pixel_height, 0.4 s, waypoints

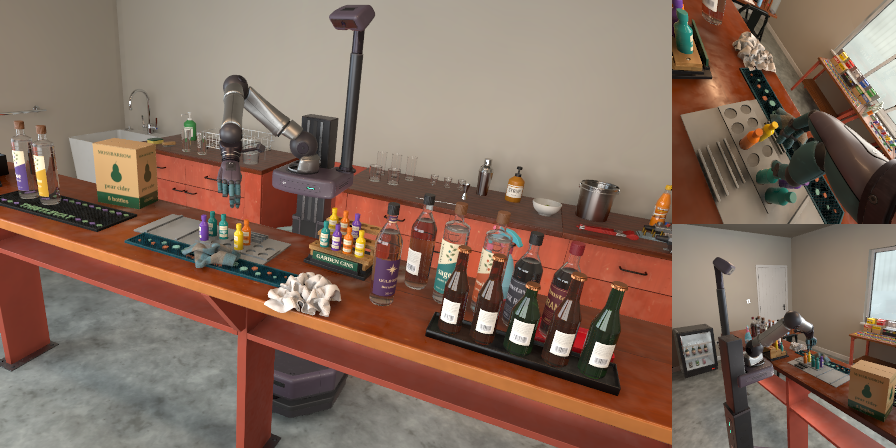R -296 524 1510, 1 100 0, 17 0 -98, 27, tips 15 26 124, 24 68 126, 6 68 125, -10 41 66, -21 39 59. Base. Camera 674, 3 35 93, 100 -9 0

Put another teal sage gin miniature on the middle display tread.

R222206127500499500500t500500500i500501500m500501500r500500500l500499499 B500500500
